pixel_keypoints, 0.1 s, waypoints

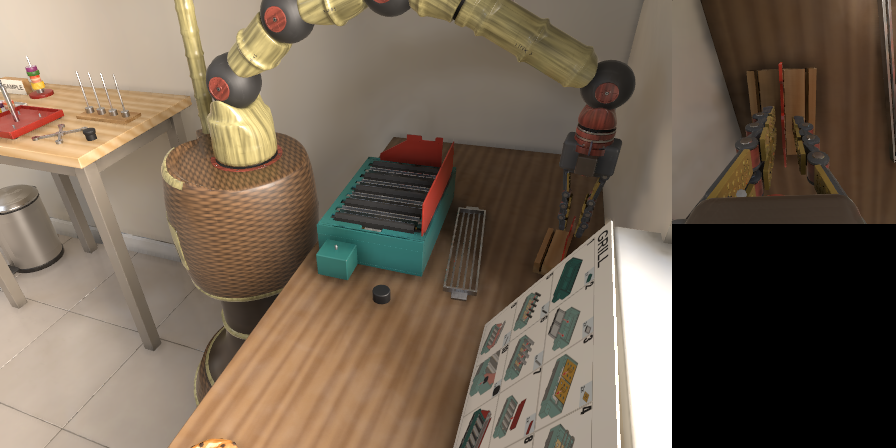R 473 -4 992, 6 83 56, -86 -24 45, 19. Base. Camera 1458, -6 -83 -55

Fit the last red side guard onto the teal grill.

R746422504738502508728498500 B500500500
